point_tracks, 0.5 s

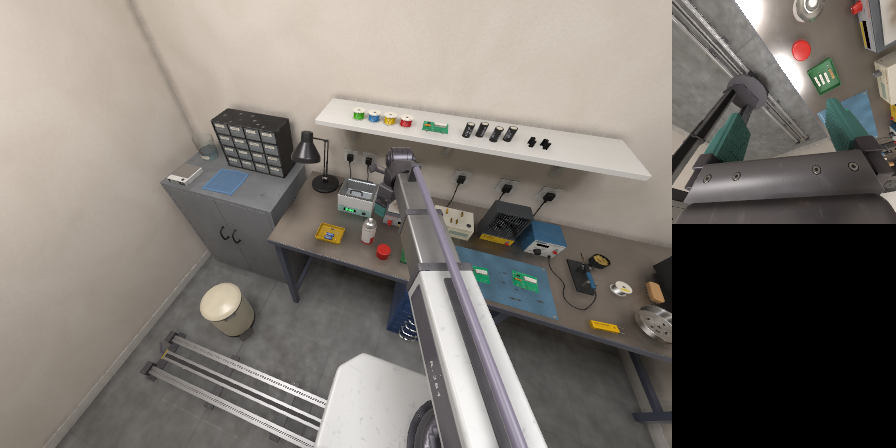R 185 -69 832, 0 65 76, 68 -56 48, 94. Base. Camera 975, 0 -65 -76
0: (394.4, 175.8, 0.741)
1: (378.2, 212.0, 0.804)
2: (396.9, 195.2, 0.859)
base: (0.000, 0.000, 0.000)

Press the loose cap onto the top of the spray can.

0: (405.6, 167.4, 0.769)
1: (392.8, 204.7, 0.827)
2: (403.1, 185.7, 0.892)
